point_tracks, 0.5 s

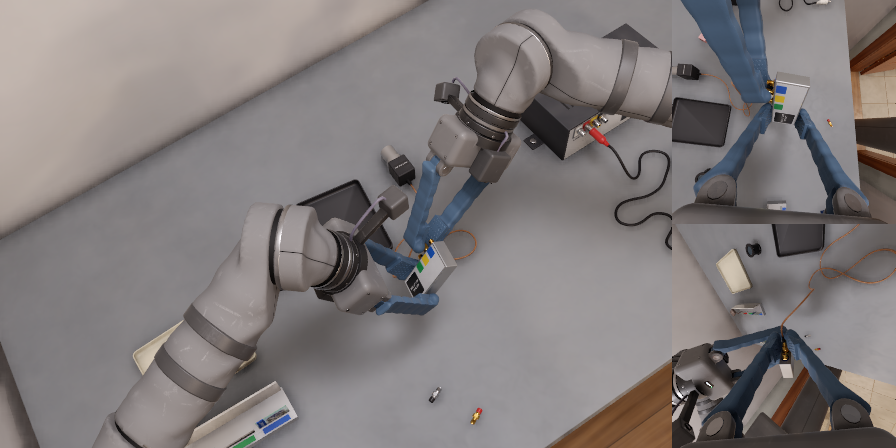R 107 18 903, -37 79 49, 81 1 59, 7. L 97 77 905, 61 22 77, 37 77 -52, 37. Camera 967, -14 -51 -85
0: (466.0, 156.3, 0.844)
1: (413.7, 237.3, 0.896)
2: (430.0, 237.3, 0.911)
10: (356.6, 268.3, 0.814)
11: (423.1, 303.7, 0.891)
12: (403.4, 266.5, 0.920)

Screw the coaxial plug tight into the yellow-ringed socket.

0: (439.9, 158.2, 0.826)
1: (412.2, 239.0, 0.899)
2: (429.6, 235.2, 0.908)
10: (377.1, 246.8, 0.794)
11: (414.1, 296.2, 0.885)
12: (400.3, 269.4, 0.906)
